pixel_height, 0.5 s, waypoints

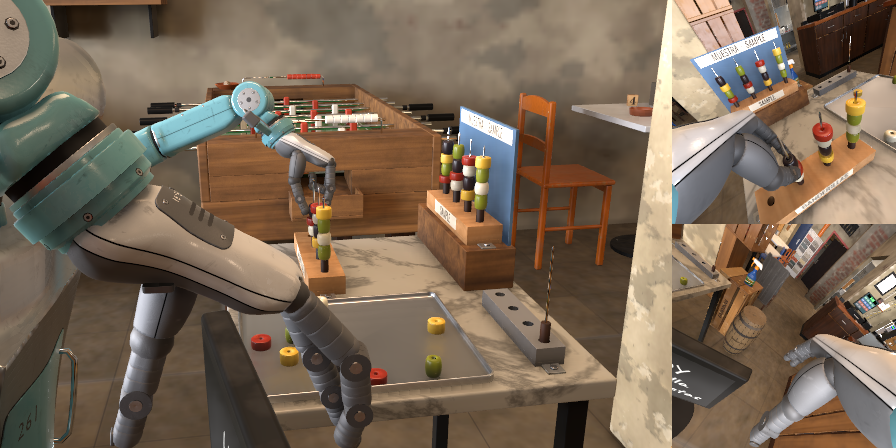R -56 216 319, 0 100 0, 100 0 9, 96, tips 15 -12 123, 21 106 124, 4 106 125. L -40 342 1149, 3 93 -37, -100 0 -7, 8, tips 16 -30 124, 16 -60 126, 6 -45 63. Base. Camera 447, 0 31 95, 100 1 0

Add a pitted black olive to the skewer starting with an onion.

R236419231 L314199118500501500516t500511500i500487500m500501504
